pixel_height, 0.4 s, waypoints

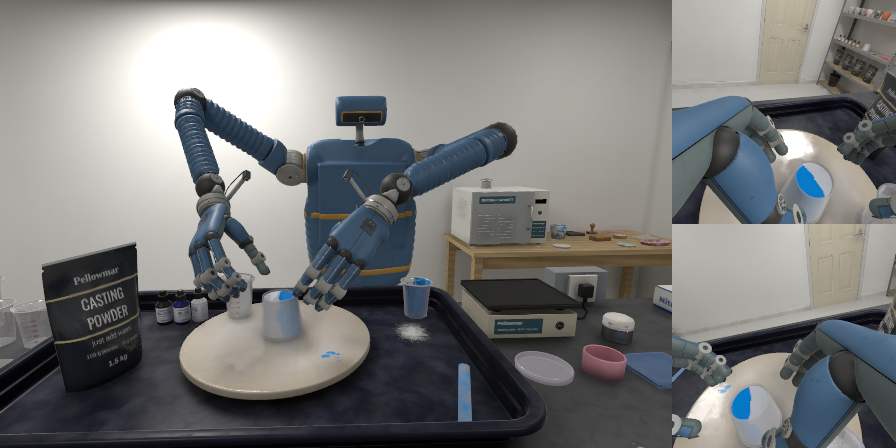R -217 282 860, 62 77 -16, -32 6 -95, 89, tips 27 17 198, 37 133 200, 7 133 200, -22 134 194. L -64 282 819, -63 76 14, 15 -6 99, 90, tips 27 -17 198, 37 -133 200, 7 -132 200, -22 -134 194. Camera 452, 0 18 98, 100 1 0

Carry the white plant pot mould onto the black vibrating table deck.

R256286145500500500501t500500500i500500500m500500500r500498500 L302290143500500500501t500500500i500500500m500500500r500502500
